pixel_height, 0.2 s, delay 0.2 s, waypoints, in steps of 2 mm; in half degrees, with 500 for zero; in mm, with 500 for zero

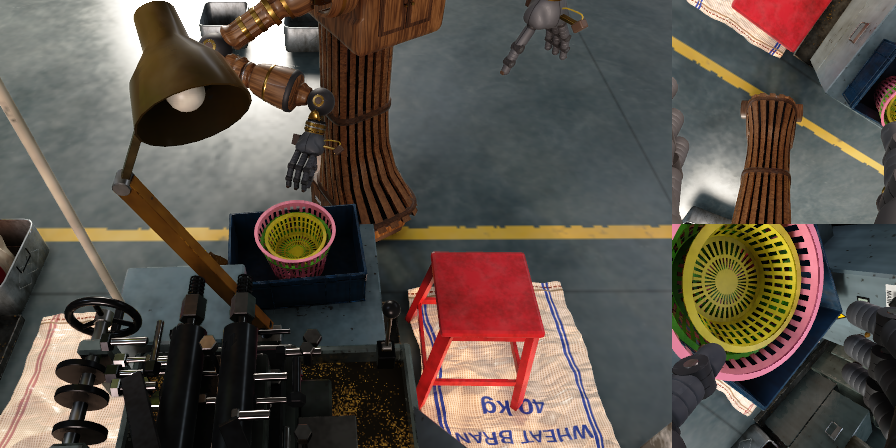R -100 1113 1097, -23 75 -62, -27 -67 -70, 78, tips 0 -49 145, 23 48 147, 0 48 147, -23 48 147. L 432 691 1069, 0 100 0, -86 0 -51, 126, tips 0 76 145, 23 -74 147, 0 -74 147, -23 -74 147. Camera 1998, 0 76 65, 100 0 0

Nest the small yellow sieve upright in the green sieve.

done
